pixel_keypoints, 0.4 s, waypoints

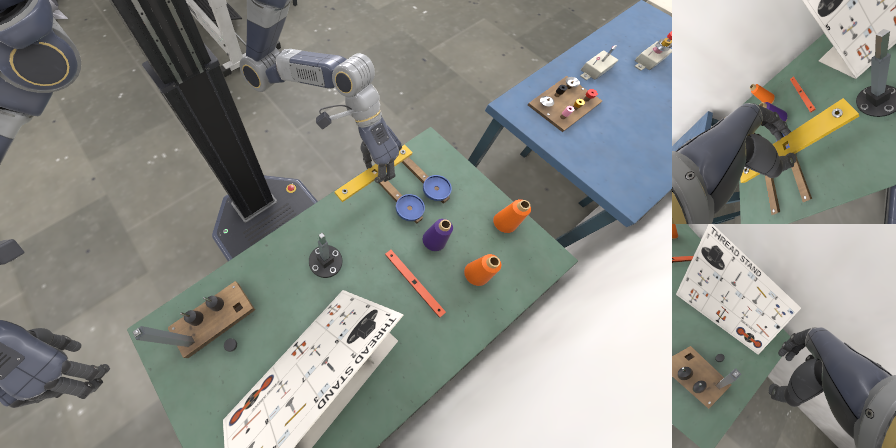R -390 211 511, 2 40 92, 78 56 -26, 48, tips 15 15 124, 24 78 125, 7 78 125, -10 40 66, -22 39 60. L 96 -134 829, 2 39 92, -61 -73 32, 26, tips 15 -27 124, 23 -68 125, 6 -69 125, -10 -43 56, -22 -42 51. Base. Camera 900, -1 -40 -92

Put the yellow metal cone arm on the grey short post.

Rt500501500i500500500m500499500r500500500l500500500 L520401412514438422522453427t502478493i499511497m499512496r500500500l500500500 B500500500
